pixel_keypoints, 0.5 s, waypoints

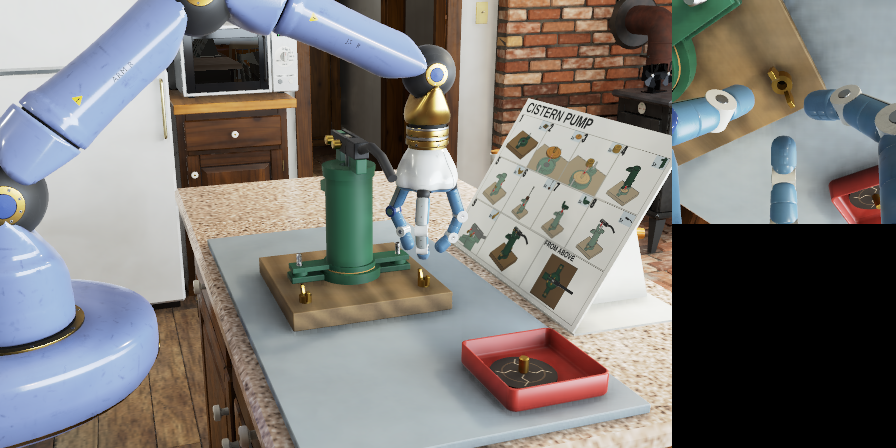R 131 33 1106, 2 96 29, 73 19 -65, 35, tips 0 -30 144, 20 12 143, -20 11 143. Base. Camera 1377, -2 -95 -30

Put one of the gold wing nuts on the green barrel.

R586430503566541508606557498t500496502i509505503m490506503 B500500500
